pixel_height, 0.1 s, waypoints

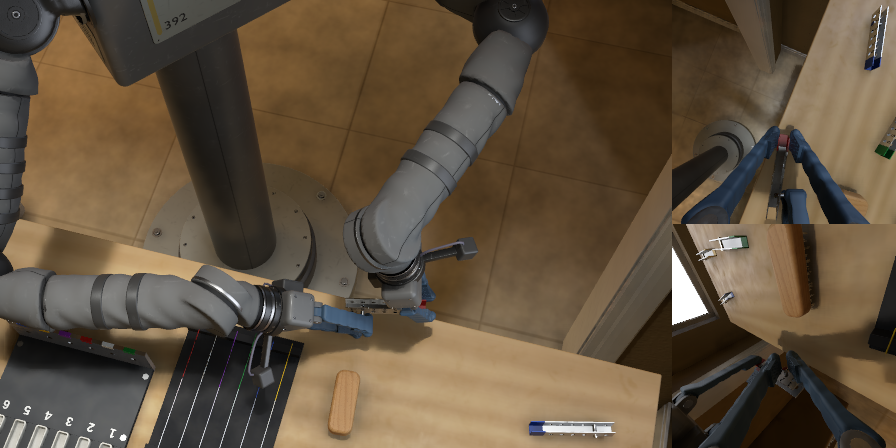R 2 1339 483, 77 63 8, -63 75 18, 9. L 96 1326 509, 26 97 0, -4 1 -100, 15. Camera 1404, -2 90 44, 100 2 0

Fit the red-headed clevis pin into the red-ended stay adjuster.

R359329067483498501498 L422304078500500500493
